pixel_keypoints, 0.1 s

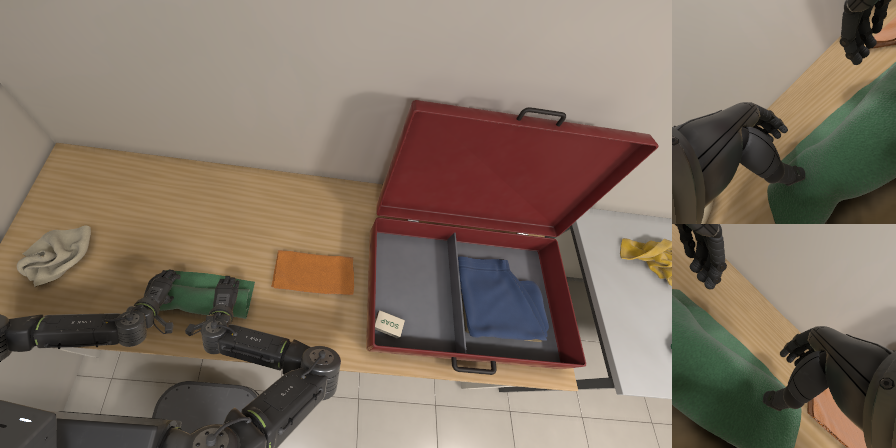R -345 215 1100, -12 11 99, 2 -99 12, 52, tips 12 7 104, 18 71 105, 4 72 105, -10 72 102, -23 74 92. L -502 197 1089, -5 12 99, -20 97 -13, 52, tips 12 -7 105, 17 -72 105, 3 -72 105, -10 -72 102, -23 -74 91. Base. Camera 1965, 12 -44 -89

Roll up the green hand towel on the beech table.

R381613497389621498389591496t500501501i500499500m500499500r500499500l500499500 L320603498335613499340583497t500499500i500501500m500501500r500501500l500501500 B500500500
